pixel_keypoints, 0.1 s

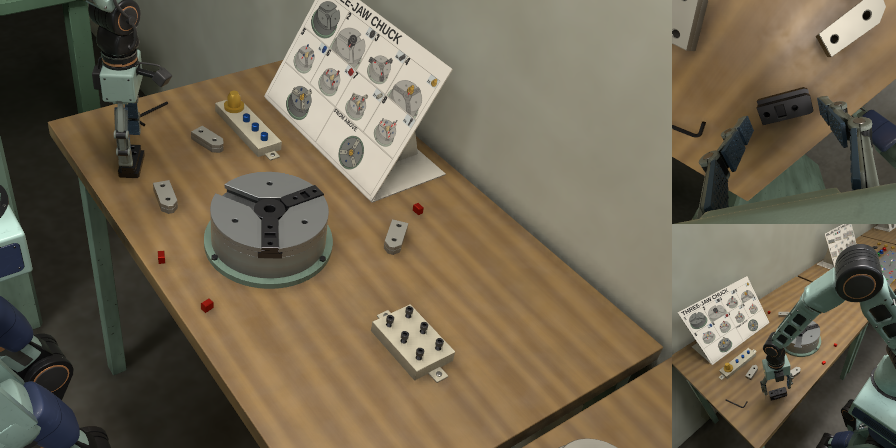R -406 -161 1635, -7 74 66, 3 67 -74, 92. Base. Camera 1049, 8 -75 -66

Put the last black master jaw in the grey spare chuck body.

R289309505298361503291409506 B500500500
